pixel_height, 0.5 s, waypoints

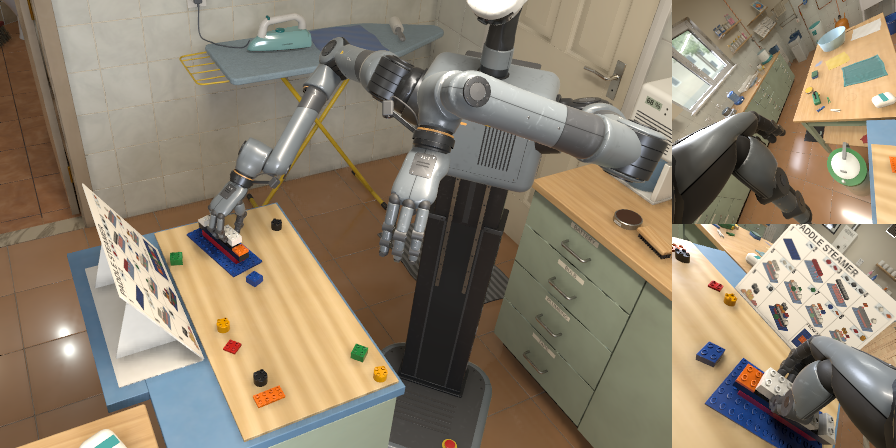R -226 1103 1349, 2 100 -2, -74 0 -67, 25, tips 17 25 123, 25 67 124, 6 67 124, -14 43 56. L 140 653 826, 0 100 0, 35 0 94, 96, tips 17 13 122, 29 -106 123, 6 -107 125, -18 -107 121. Camera 1191, 3 62 79, 100 -5 0

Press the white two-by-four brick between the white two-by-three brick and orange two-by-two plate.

R228233082500498502485t504531489i499483495m500485494r500500500 L401228538
